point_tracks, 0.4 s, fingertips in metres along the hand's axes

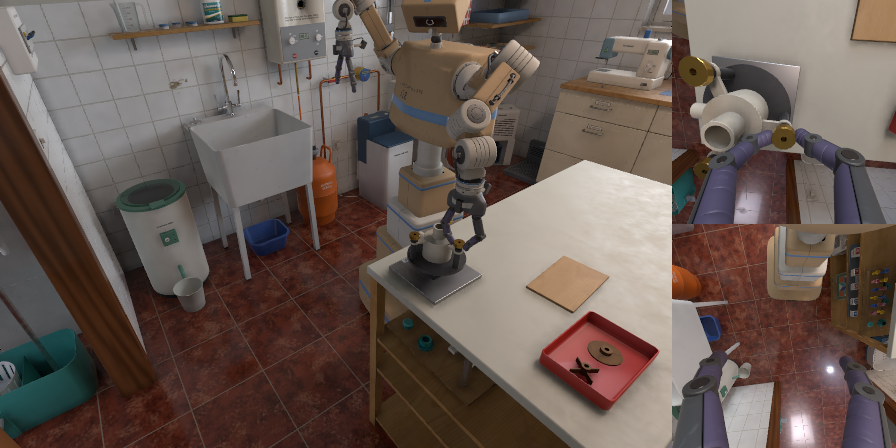R 34 -509 1349, 5 83 55, 39 49 -78, 126, tips 0 -74 146, 0 74 147. L 305 46 916, 5 83 55, 67 38 -63, 21, tips 0 19 146, 0 -18 146. Base. Camera 702, -5 -84 -55
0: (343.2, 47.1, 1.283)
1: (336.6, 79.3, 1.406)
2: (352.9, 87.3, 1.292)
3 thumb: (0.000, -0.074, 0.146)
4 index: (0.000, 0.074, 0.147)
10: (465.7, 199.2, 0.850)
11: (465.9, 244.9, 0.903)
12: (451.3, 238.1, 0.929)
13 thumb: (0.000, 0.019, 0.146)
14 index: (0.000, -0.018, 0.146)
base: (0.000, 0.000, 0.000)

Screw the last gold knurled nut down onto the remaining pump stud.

10: (466.0, 199.0, 0.850)
11: (459.1, 244.4, 0.905)
12: (458.2, 238.2, 0.926)
13 thumb: (0.000, 0.007, 0.141)
14 index: (0.000, 0.001, 0.138)
